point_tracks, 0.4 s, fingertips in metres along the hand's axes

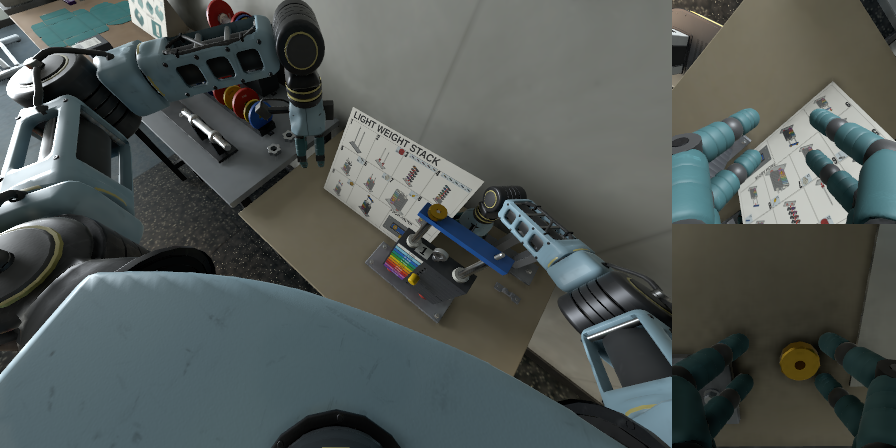R 418 35 755, 0 44 90, -74 -60 30, 51, tips 18 -34 131, 19 34 131, -19 33 131, -19 -34 131. L -54 -161 511, -1 44 90, -7 -89 44, 37, tips 19 27 131, 19 -26 131, -19 -27 131, -19 26 131. Base. Camera 714, 0 -44 -90
0: (479.4, 216.8, 0.647)
1: (468.7, 240.0, 0.744)
2: (449.5, 227.0, 0.766)
3 thumb: (0.018, -0.034, 0.131)
4 index: (0.019, 0.034, 0.131)
5 middle: (-0.019, 0.033, 0.131)
6 ring: (-0.019, -0.034, 0.131)
10: (305.4, 103.9, 0.403)
11: (311.1, 143.1, 0.523)
12: (311.6, 161.9, 0.498)
13 thumb: (0.019, 0.027, 0.131)
14 index: (0.019, -0.026, 0.131)
15 middle: (-0.019, -0.027, 0.131)
16 ring: (-0.019, 0.026, 0.131)
base: (0.000, 0.000, 0.000)

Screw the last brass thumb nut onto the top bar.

0: (478.7, 217.3, 0.651)
1: (468.0, 240.1, 0.748)
2: (449.2, 227.4, 0.769)
3 thumb: (0.018, -0.031, 0.131)
4 index: (0.019, 0.031, 0.131)
5 middle: (-0.019, 0.031, 0.131)
6 ring: (-0.019, -0.031, 0.131)
10: (305.4, 104.0, 0.403)
11: (311.1, 143.1, 0.523)
12: (311.6, 161.9, 0.498)
13 thumb: (0.019, 0.026, 0.131)
15 middle: (-0.019, -0.026, 0.131)
